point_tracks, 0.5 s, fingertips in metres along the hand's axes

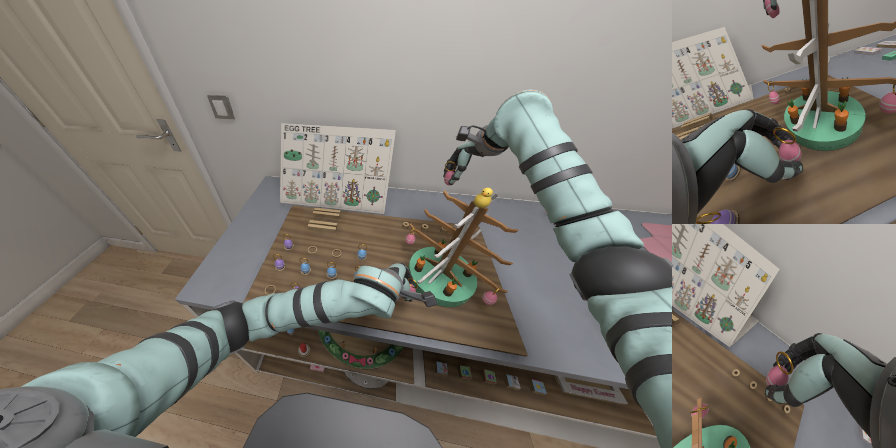R 298 -122 582, -21 74 64, 20 -60 77, 22, tips 13 21 104, 21 55 105, 6 56 105. L 173 158 534, 50 66 56, -11 69 -72, 24, tips 13 -21 104, 20 -57 105, 6 -57 105. Base. Head 10 41. Camera 583, -1 -71 -70
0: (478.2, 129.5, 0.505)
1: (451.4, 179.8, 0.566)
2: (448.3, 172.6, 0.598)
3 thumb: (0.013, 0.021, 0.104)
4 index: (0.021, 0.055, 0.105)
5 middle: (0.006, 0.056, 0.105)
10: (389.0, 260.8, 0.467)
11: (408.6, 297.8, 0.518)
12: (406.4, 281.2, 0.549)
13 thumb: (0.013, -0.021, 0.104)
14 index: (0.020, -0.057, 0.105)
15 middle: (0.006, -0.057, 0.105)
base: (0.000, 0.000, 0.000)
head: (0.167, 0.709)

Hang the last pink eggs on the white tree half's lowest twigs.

0: (523.4, 149.2, 0.536)
1: (487.6, 191.3, 0.606)
2: (485.4, 186.4, 0.626)
3 thumb: (0.013, 0.026, 0.104)
4 index: (0.020, 0.052, 0.105)
5 middle: (0.006, 0.054, 0.104)
10: (393.5, 261.5, 0.468)
11: (412.3, 295.7, 0.524)
12: (410.8, 284.7, 0.545)
13 thumb: (0.013, -0.024, 0.104)
14 index: (0.020, -0.055, 0.105)
15 middle: (0.006, -0.056, 0.104)
